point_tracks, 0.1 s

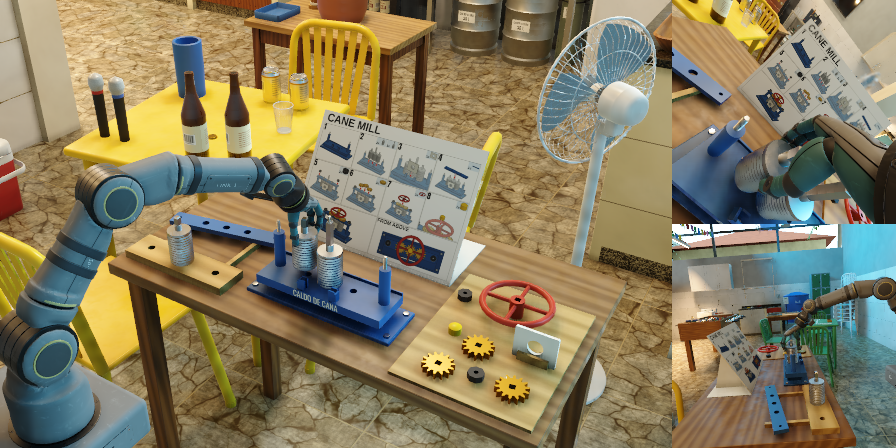R -64 21 1585, 0 85 52, 53 -44 72, 47, tips 13 8 105, 18 67 105, 3 67 105. Base. Camera 985, 0 -85 -52
0: (302.1, 181.7, 1.522)
1: (294.4, 240.6, 1.561)
2: (312.7, 225.9, 1.609)
3: (0.013, 0.008, 0.105)
4: (0.018, 0.067, 0.105)
5: (0.003, 0.067, 0.105)
base: (0.000, 0.000, 0.000)

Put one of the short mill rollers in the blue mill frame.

0: (303.2, 181.9, 1.520)
1: (298.2, 239.4, 1.563)
2: (312.4, 227.8, 1.601)
3: (0.016, 0.045, 0.094)
4: (0.017, 0.042, 0.099)
5: (0.004, 0.054, 0.102)
